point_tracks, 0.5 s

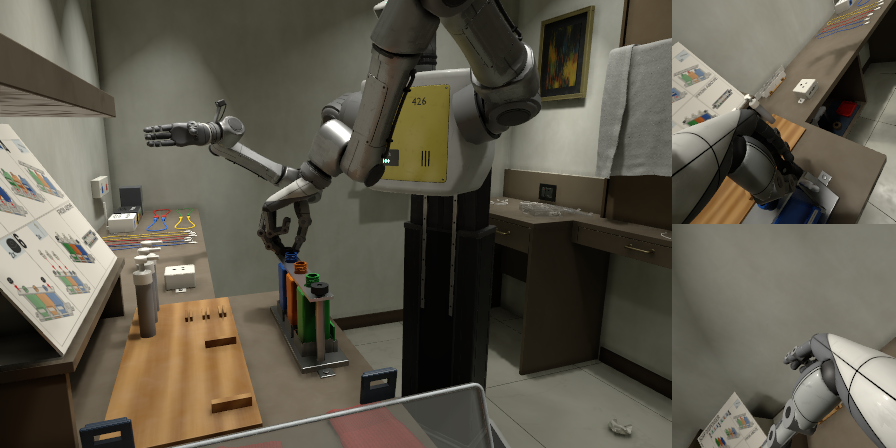R -444 -250 1188, -1 23 -97, -100 9 3, 104, tips 9 -10 133, 25 112 135, 7 113 135, -11 113 131. L -100 46 903, 1 98 19, 99 1 -11, 17, tips 16 -33 134, 25 -65 135, 7 -68 134, -11 -44 69. Base. Camera 361, -1 -98 -20
0: (185.2, 129.2, 1.305)
1: (192.7, 128.0, 1.186)
2: (147.5, 132.5, 1.190)
3: (0.009, -0.010, 0.133)
4: (0.025, 0.112, 0.135)
5: (0.007, 0.113, 0.135)
6: (-0.011, 0.113, 0.131)
10: (284.0, 187.1, 0.880)
11: (294.9, 245.6, 0.901)
12: (277.1, 245.4, 0.905)
13: (0.016, -0.033, 0.134)
14: (0.025, -0.065, 0.135)
15: (0.007, -0.068, 0.134)
16: (-0.011, -0.044, 0.069)
base: (0.000, 0.000, 0.000)

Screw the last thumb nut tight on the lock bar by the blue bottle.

0: (184.9, 129.4, 1.305)
1: (192.4, 128.2, 1.186)
2: (147.2, 132.7, 1.190)
10: (283.6, 187.3, 0.875)
11: (287.1, 247.1, 0.890)
12: (284.3, 244.7, 0.909)
13: (0.018, -0.062, 0.123)
14: (0.024, -0.054, 0.130)
15: (0.006, -0.055, 0.129)
16: (-0.011, -0.045, 0.063)
